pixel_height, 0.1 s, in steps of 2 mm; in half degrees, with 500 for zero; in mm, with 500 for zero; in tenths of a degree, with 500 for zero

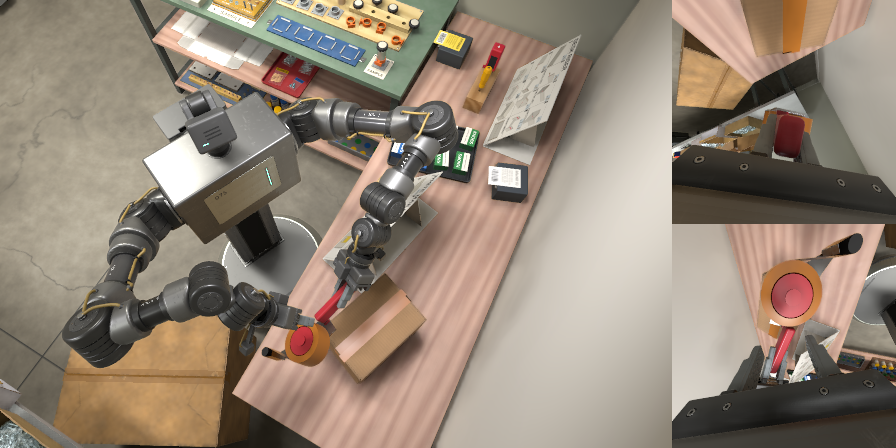R -112 1081 209, 46 89 5, -85 42 30, 58. L -16 1158 273, -38 69 -61, 46 -43 -77, 22. Base. Camera 2342, -2 92 38, 100 2 0

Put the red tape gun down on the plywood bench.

R296319622523531507500 L330305582506487524479 B500500500
